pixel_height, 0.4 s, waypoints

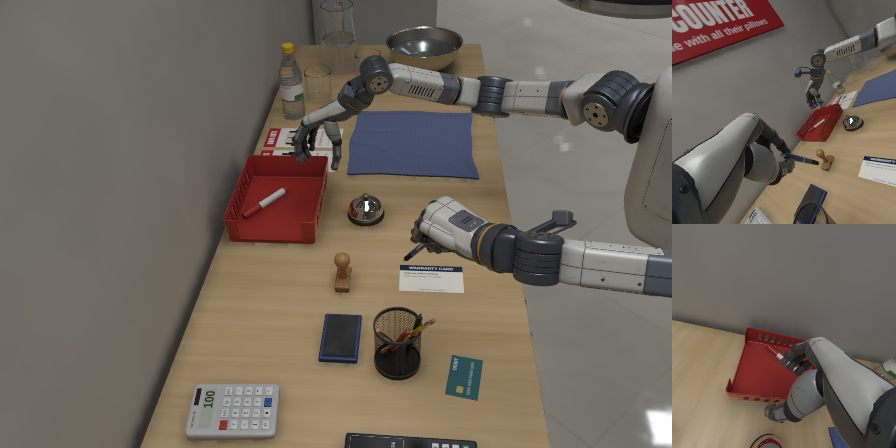R -82 726 1125, -15 95 -27, -92 -4 39, 62, tips 15 5 125, 21 82 126, 4 81 126, -12 78 121, -27 77 109. L 110 639 747, -36 82 44, 53 57 -62, 0, tips 15 -36 124, 16 -56 125, 6 -44 65, -10 -41 58, -21 -41 53. Camera 888, -3 63 78, 100 5 0

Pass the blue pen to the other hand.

R352167189504452493477t500512500i500490500m500492500r500494500l500498500 L419233198551484493500t502488496i502512496m500499499r500499498l500499499
